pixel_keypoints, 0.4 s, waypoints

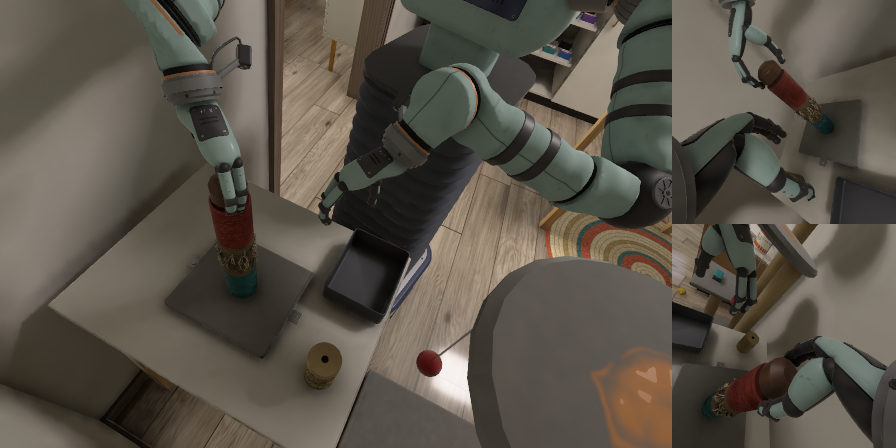R -146 -50 470, -15 59 79, 47 75 -47, 55, tips 12 6 104, 18 74 106, 3 73 106. L 20 -26 527, -14 59 79, 88 -29 38, 70, tips 13 2 105, 18 -81 105, 4 -80 105. Base. Camera 672, 15 -59 -79

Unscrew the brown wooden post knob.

R383331505408418515376474485t500499500i500499500m500501500 L529383500538462501485486498t500500499i500500499m500500499 B500500500
